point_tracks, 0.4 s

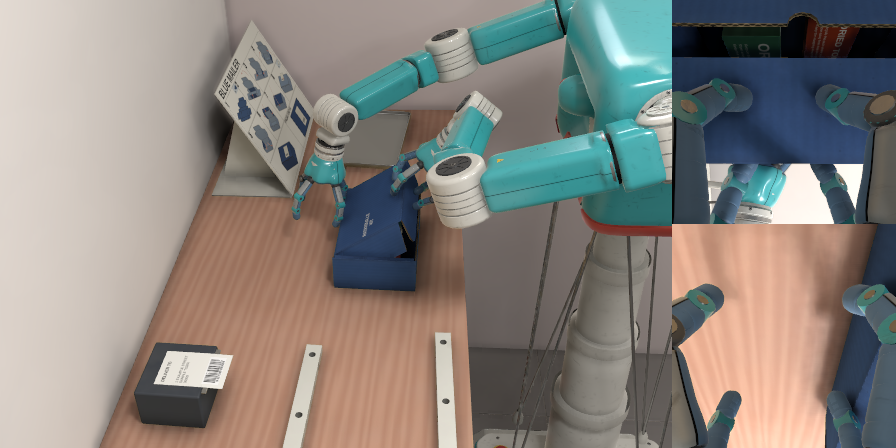R -36 -32 1714, -17 85 49, 63 47 -61, 101, tips 0 -57 123, 56 0 124, 0 57 123, -57 0 123. L 142 -67 1627, -56 63 53, 50 77 -39, 60, tips 0 37 123, 36 0 123, 0 -37 123, -37 0 123. Base. Camera 1928, -4 -82 -58
0: (326.9, 156.8, 1.655)
1: (300.3, 194.8, 1.751)
2: (335.9, 221.5, 1.677)
3: (0.000, -0.057, 0.123)
4: (0.056, 0.000, 0.124)
5: (0.000, 0.057, 0.123)
6: (-0.057, 0.000, 0.123)
10: (444.6, 148.6, 1.563)
11: (417.1, 204.8, 1.612)
12: (395.9, 174.4, 1.643)
13: (0.000, 0.037, 0.123)
14: (0.036, 0.000, 0.123)
15: (0.000, -0.037, 0.123)
16: (-0.037, 0.000, 0.123)
base: (0.000, 0.000, 0.000)

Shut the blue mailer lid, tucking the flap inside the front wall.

0: (326.8, 156.9, 1.655)
1: (300.4, 194.9, 1.751)
2: (335.8, 221.6, 1.676)
4: (0.059, 0.000, 0.123)
10: (443.4, 155.0, 1.572)
11: (413.3, 209.6, 1.619)
12: (392.8, 178.4, 1.648)
13: (0.000, 0.037, 0.124)
14: (0.039, 0.000, 0.124)
